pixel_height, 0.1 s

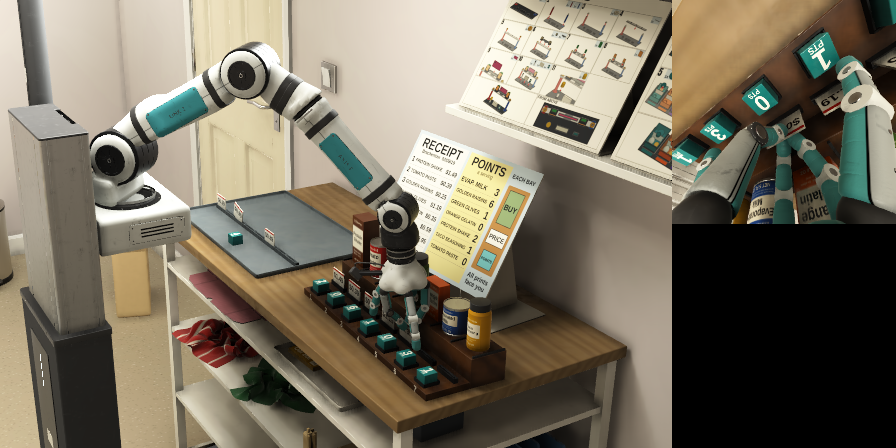R 148 938 1849, 9 100 3, 89 -10 45, 2, tips 0 -6 146, 89 -29 145, 6 8 147, -6 8 147, -89 -29 145. Base. Camera 1003, 0 36 93, 100 0 0

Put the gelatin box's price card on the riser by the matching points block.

R405324060506500492498t500508496i500500500m493493494r507492495l499500500 B500500500
